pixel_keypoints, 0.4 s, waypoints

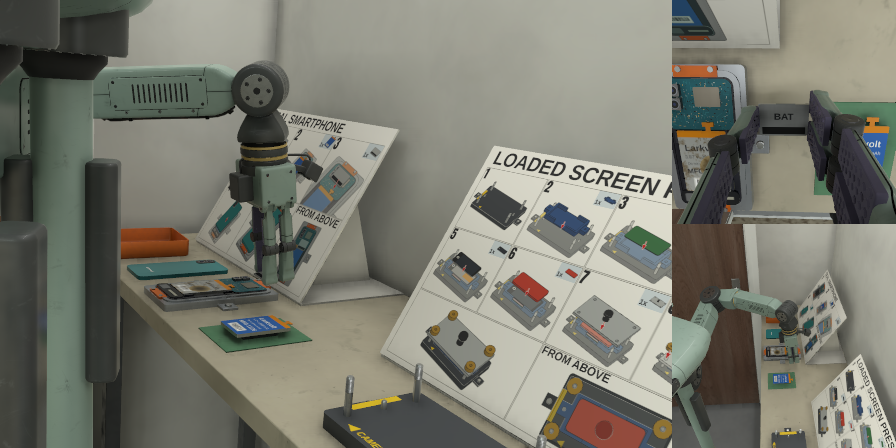R -93 57 1032, 2 96 29, 52 24 -82, 39. Base. Camera 333, 8 -98 -19

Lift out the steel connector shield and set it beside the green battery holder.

R464476512451593499468608505 B499500500
